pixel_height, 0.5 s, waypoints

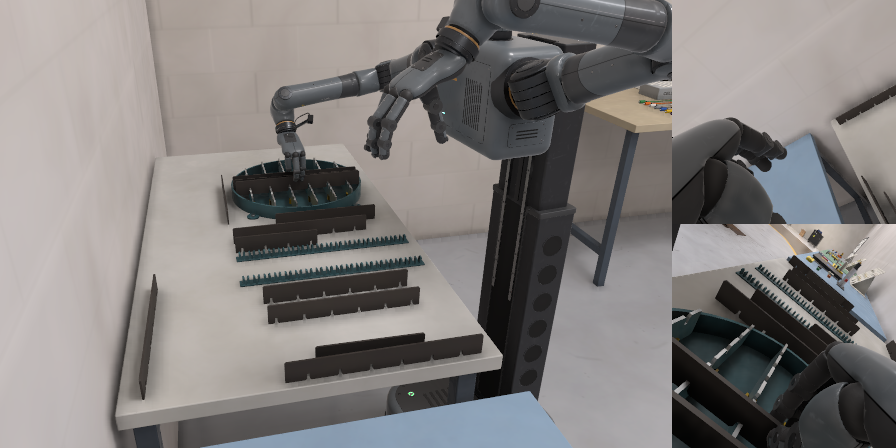R -118 652 1675, 4 100 -8, 26 -9 -96, 0, tips 17 39 123, 24 54 125, 6 54 124, -14 42 57. L 108 271 844, 0 100 -1, 91 1 41, 96, tips 17 13 122, 29 -106 123, 6 -107 125, -18 -107 121. Base. Camera 725, 0 44 90, 100 0 0

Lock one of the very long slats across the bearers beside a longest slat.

R298178065500500500500t503518493i499487495m500491496r500499500 L408139454 B500500500
